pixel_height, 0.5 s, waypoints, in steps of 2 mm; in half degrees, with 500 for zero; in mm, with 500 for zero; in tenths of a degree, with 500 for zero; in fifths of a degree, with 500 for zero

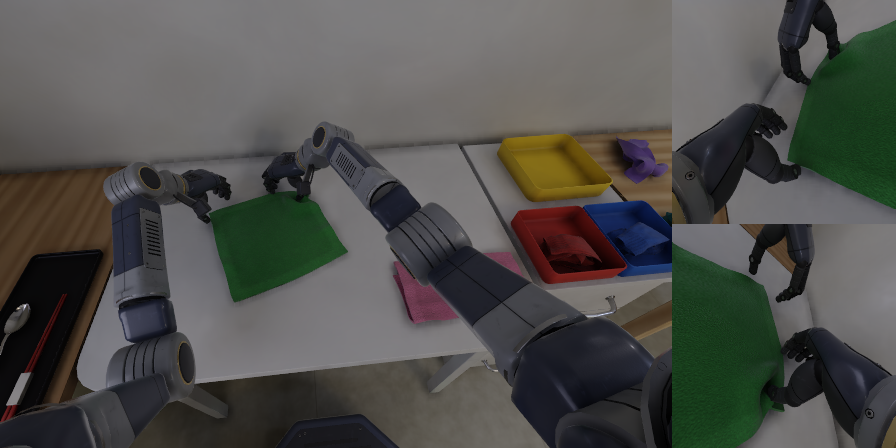R -127 591 571, -4 99 16, -96 -8 28, 56, tips 16 13 124, 21 84 125, 4 84 125, -13 85 122, -28 87 109. L -292 577 510, -5 99 14, -41 11 -91, 60, tips 15 -9 125, 21 -84 125, 4 -84 125, -12 -85 122, -28 -87 109. Base. Head -6 52. Camera 1371, 0 78 62, 100 0 0

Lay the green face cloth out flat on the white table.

R286191391500500500506t500493501i500500500m500500500r500500499l500500500 L215205398500499500501t500500500i500500500m500500500r499500500l500500500 B500500500
